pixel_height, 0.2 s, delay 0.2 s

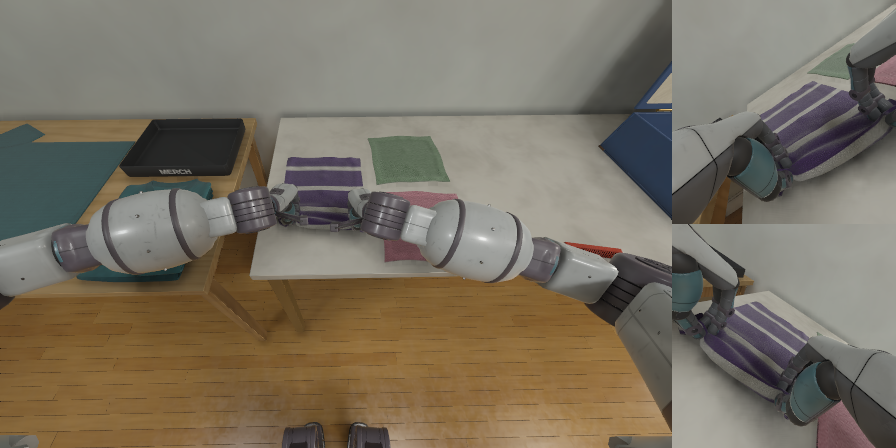R 58 597 433, -4 99 10, -7 -10 99, 3, tips 24 49 151, 30 73 154, 6 73 152. L -132 596 452, 3 99 11, -6 11 -99, 3, tips 23 -48 151, 30 -71 154, 6 -72 154. Base. Head 0 54. Camera 624, 0 81 58, 100 0 0

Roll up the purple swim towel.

R355217038487500500497t500516494i500488496m500497499 L291212039487500500497t501483494i500513495m500506497 B500500500 E500501
